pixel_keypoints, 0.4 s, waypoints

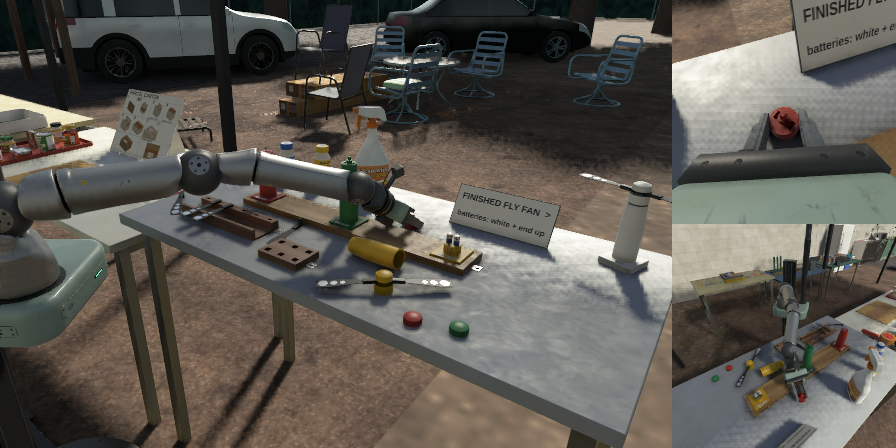R 201 -8 1350, 66 34 67, 58 33 -74, 38. Base. Camera 566, 0 -91 -41

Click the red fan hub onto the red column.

R548463497568485495581494499 B500500500
